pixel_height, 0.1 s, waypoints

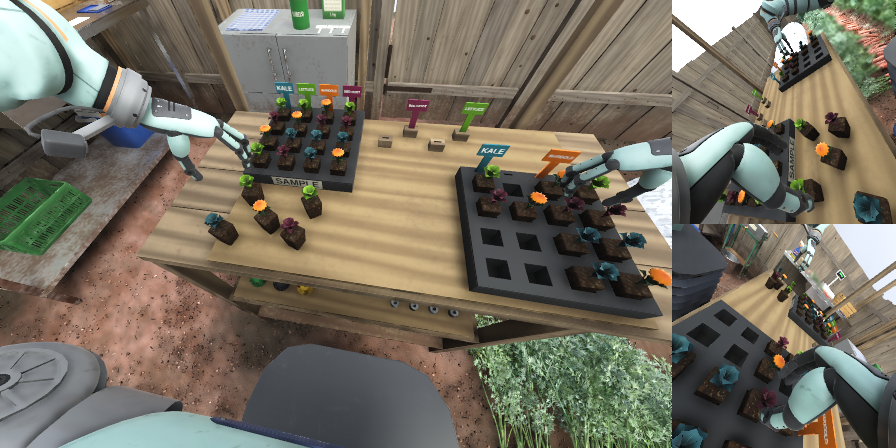R 405 301 235, 0 100 0, -90 0 43, 42, tips 13 12 104, 18 67 105, 4 67 105. L -196 252 270, -1 100 1, -92 0 -39, 63, tips 12 -2 104, 18 -78 106, 3 -77 105. Base. Head 10 46. Camera 417, -3 85 53, 100 4 0

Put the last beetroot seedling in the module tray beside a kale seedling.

R601189135500525500501t500500500i500500500m499500500 L235175158500526499499t500500500i500500500 B500500500 E499500
